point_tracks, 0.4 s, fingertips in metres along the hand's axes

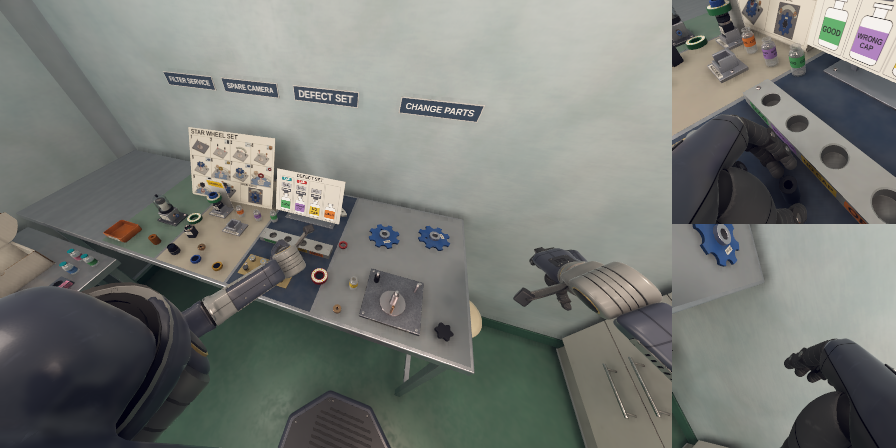R 521 140 546, 56 57 60, 2 -73 68, 96, tips 15 -12 123, 21 106 124, 4 106 125, -13 107 122, -28 104 102. L -149 109 813, 26 36 89, 80 44 -41, 32, tips 15 -23 124, 24 -71 126, 7 -71 126, -10 -41 66, -21 -39 60. Base. Camera 1576, 0 -68 -73
0: (549.7, 256.9, 0.474)
1: (565.0, 303.9, 0.506)
2: (535.1, 260.4, 0.585)
3 thumb: (0.015, -0.012, 0.123)
4 index: (0.021, 0.106, 0.124)
5 middle: (0.004, 0.106, 0.125)
6 ring: (-0.013, 0.107, 0.122)
7 little: (-0.028, 0.104, 0.102)
10: (277.8, 243.8, 0.705)
11: (299.3, 256.7, 0.802)
12: (288.8, 249.6, 0.824)
13 thumb: (0.015, -0.023, 0.124)
14 index: (0.024, -0.071, 0.126)
15 middle: (0.007, -0.071, 0.126)
16 ring: (-0.010, -0.041, 0.066)
17 little: (-0.021, -0.039, 0.060)
base: (0.000, 0.000, 0.000)

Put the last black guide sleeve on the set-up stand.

0: (549.3, 256.8, 0.474)
1: (565.2, 303.8, 0.506)
2: (535.2, 260.3, 0.584)
10: (277.7, 244.4, 0.708)
11: (298.5, 256.7, 0.806)
12: (289.4, 250.5, 0.824)
13 thumb: (0.015, -0.028, 0.124)
14 index: (0.023, -0.065, 0.126)
15 middle: (0.007, -0.066, 0.126)
17 little: (-0.021, -0.039, 0.059)
